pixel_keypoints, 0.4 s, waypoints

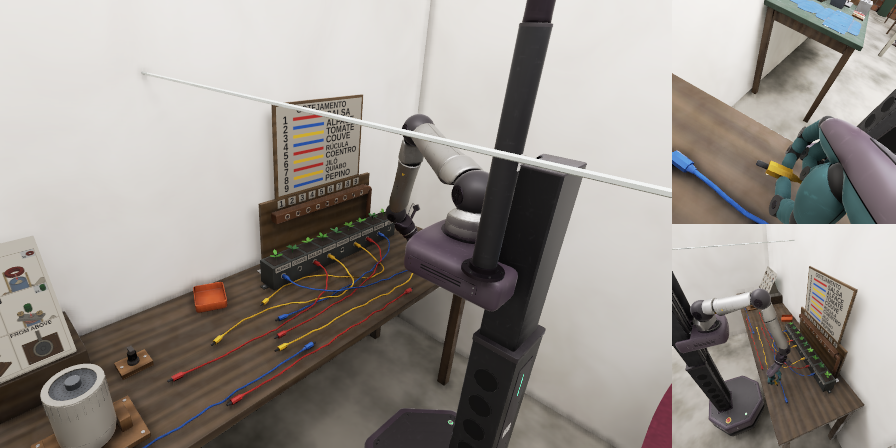R 354 139 1579, 17 76 63, 77 29 -56, 1, tips 17 35 106, 19 58 107, 6 45 63, -10 43 56, -22 42 51. Base. Camera 834, 3 -90 -43

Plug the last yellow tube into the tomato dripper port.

R565500496562531499564532506t502520487i504480486m500500500r500500500l500500500 B500500500
